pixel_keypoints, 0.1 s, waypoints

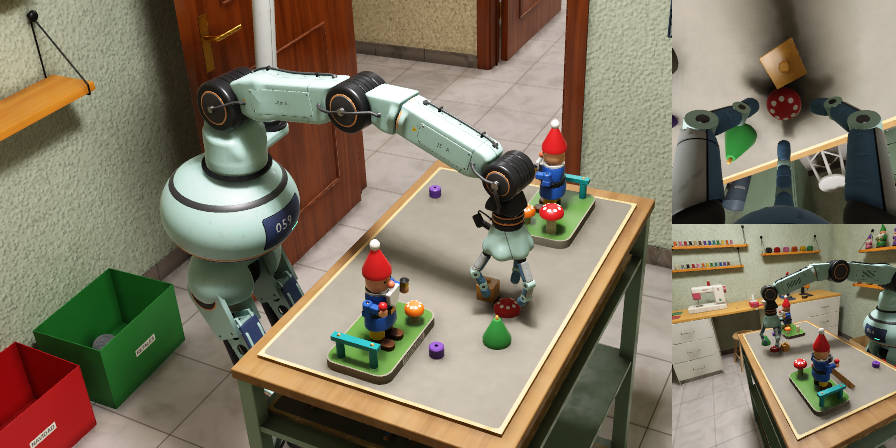R 334 126 1795, 9 85 52, 100 -8 -4, 65, tips 0 -40 147, 35 20 146, -35 20 146. Base. Camera 1126, -9 -85 -52

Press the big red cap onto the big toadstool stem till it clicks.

R669531507646611507692605506t500500500i500500500m500500500 B500499500
